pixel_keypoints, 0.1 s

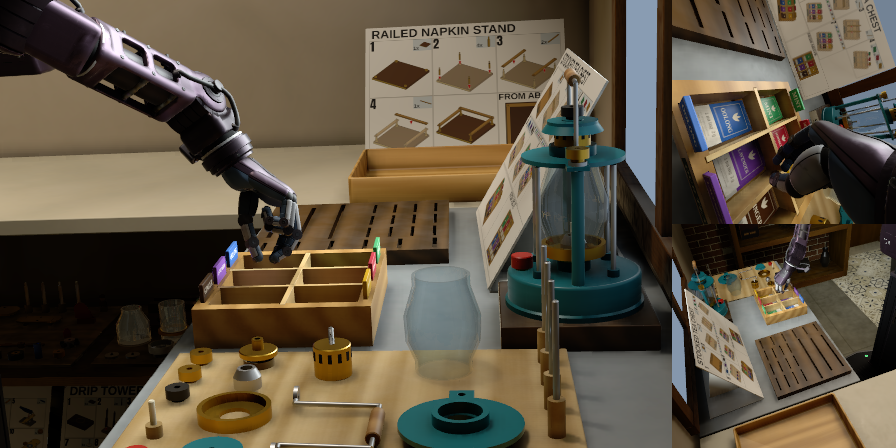R -85 36 1370, -2 100 -9, 97 4 25, 8, tips 12 29 104, 20 50 105, 5 50 105, -8 34 55, -18 33 50. Base. Camera 1263, -6 -97 -24

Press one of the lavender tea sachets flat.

R433400505416542506436544502t500500500i500500500m500500500r500500500l500500500 B500500500
